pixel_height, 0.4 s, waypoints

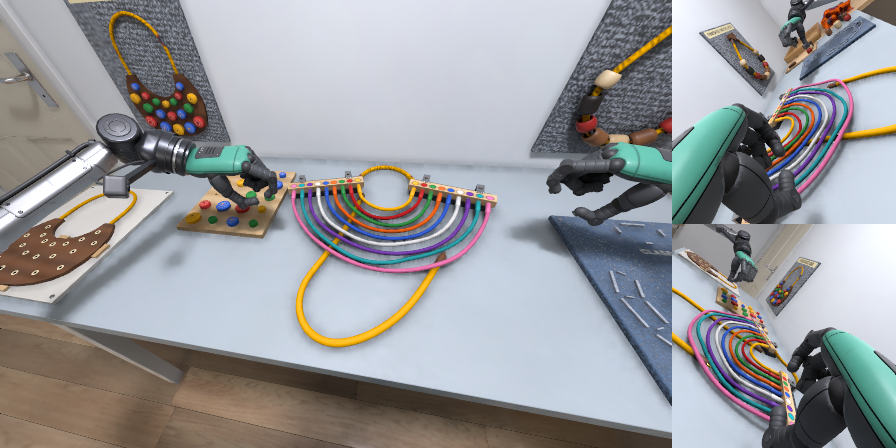R 338 258 295, -49 83 28, -74 -56 36, 25, tips 16 20 106, 17 75 108, 7 44 74, -10 41 66, -22 39 59. L -147 276 356, 44 90 7, -89 44 -5, 6, tips 17 -32 106, 18 -62 108, 6 -44 74, -10 -40 66, -22 -39 60. Base. Head 10 27. Camera 378, -4 69 72, 100 5 0

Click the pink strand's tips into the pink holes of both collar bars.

R565203125500500500501t500500500i500499500m500500500r500500500l501500500 L262201105499501500501t500500500i500500500m500500500l500500500 B500500500 E500500
